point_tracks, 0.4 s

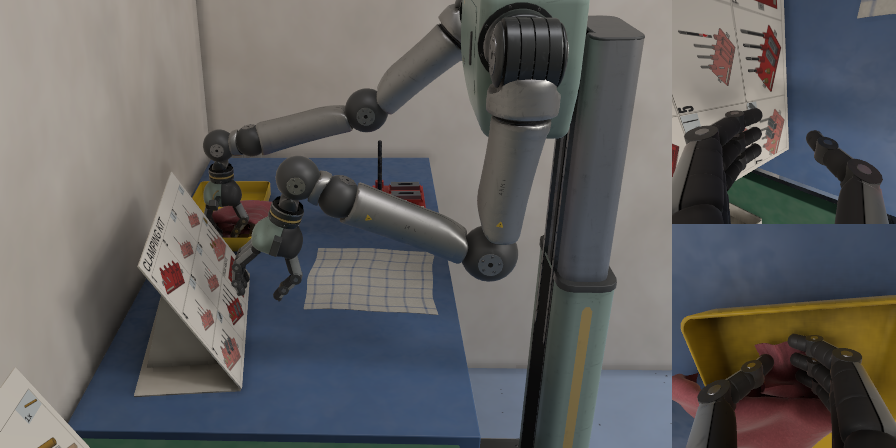R -276 24 1895, 0 90 44, -100 -2 4, 18, tips 0 -21 144, 23 13 146, 0 15 146, -23 20 145. L -139 117 1409, -31 84 44, 95 31 9, 50, tips 0 35 145, 23 -33 147, 0 -33 147, -23 -33 147. Base. Camera 1699, -2 -90 -43
0: (221.5, 188.6, 1.843)
1: (232.1, 232.8, 1.894)
2: (217.2, 232.5, 1.896)
3: (0.000, -0.021, 0.144)
4: (0.023, 0.013, 0.146)
5: (0.000, 0.015, 0.146)
6: (-0.023, 0.020, 0.145)
10: (278.5, 231.8, 1.356)
11: (278.4, 291.4, 1.412)
12: (242.4, 280.1, 1.406)
13: (0.000, 0.035, 0.145)
14: (0.023, -0.033, 0.147)
15: (0.000, -0.033, 0.147)
16: (-0.023, -0.033, 0.147)
base: (0.000, 0.000, 0.000)

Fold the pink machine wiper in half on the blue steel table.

0: (222.3, 190.9, 1.846)
1: (229.4, 234.9, 1.897)
2: (221.4, 234.8, 1.898)
3: (0.000, -0.008, 0.140)
4: (0.023, 0.007, 0.144)
5: (0.000, 0.008, 0.144)
6: (-0.023, 0.013, 0.144)
10: (278.3, 231.8, 1.357)
11: (278.2, 291.4, 1.412)
12: (242.1, 280.0, 1.406)
16: (-0.023, -0.033, 0.146)
